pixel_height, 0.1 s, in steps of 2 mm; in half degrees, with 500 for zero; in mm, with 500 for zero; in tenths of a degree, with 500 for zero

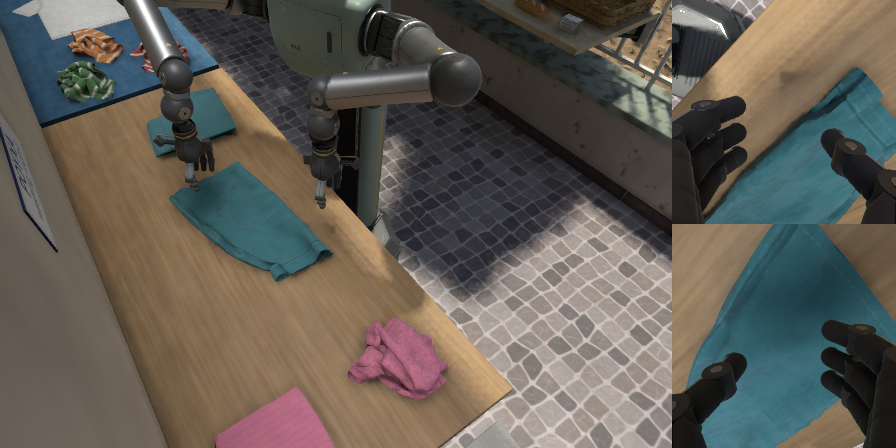R -390 925 945, 1 100 0, 8 0 100, 59, tips 0 -39 145, 23 37 147, 0 37 147, -23 38 147. L -34 917 869, 0 100 0, -22 0 -98, 59, tips 0 39 145, 23 -38 146, 0 -38 147, -23 -37 146. Base. Camera 1898, -1 77 64, 100 1 0

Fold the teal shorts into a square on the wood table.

R201181483500485500501t500499500i500500500m500500500r500500500 L322190491500489500501t500500500i500500500m500499500r500499500 B500500500
